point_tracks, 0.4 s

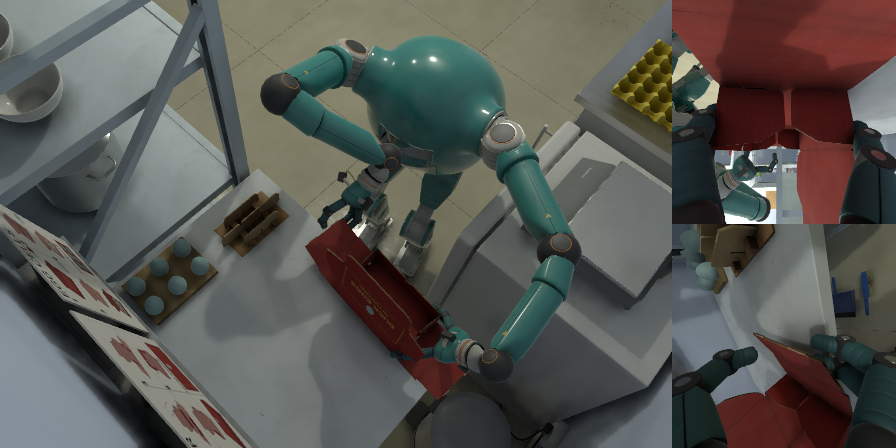R -14 12 1474, -60 74 32, 55 9 83, 53, tips 0 -35 132, 12 34 133, -12 35 133. L 195 256 1373, -58 -15 80, -70 60 -39, 126, tips 0 81 142, 12 -73 147, -12 -77 145. Base. Camera 1376, 4 -45 -89
0: (358.0, 192.3, 1.436)
1: (321.3, 226.3, 1.444)
2: (337.2, 228.7, 1.504)
3: (0.000, -0.035, 0.132)
4: (0.012, 0.034, 0.133)
5: (-0.012, 0.035, 0.133)
10: (453.8, 346.2, 1.277)
11: (396.4, 351.1, 1.345)
12: (435.6, 309.9, 1.402)
13: (0.000, 0.081, 0.142)
14: (0.012, -0.073, 0.147)
15: (-0.012, -0.077, 0.145)
base: (0.000, 0.000, 0.000)

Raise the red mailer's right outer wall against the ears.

0: (366.2, 199.3, 1.384)
1: (328.2, 234.6, 1.392)
2: (344.3, 236.8, 1.452)
5: (-0.012, 0.034, 0.134)
10: (453.6, 346.3, 1.280)
11: (396.5, 350.9, 1.348)
12: (435.1, 310.6, 1.405)
13: (0.000, 0.054, 0.151)
14: (0.012, -0.052, 0.152)
15: (-0.012, -0.058, 0.151)
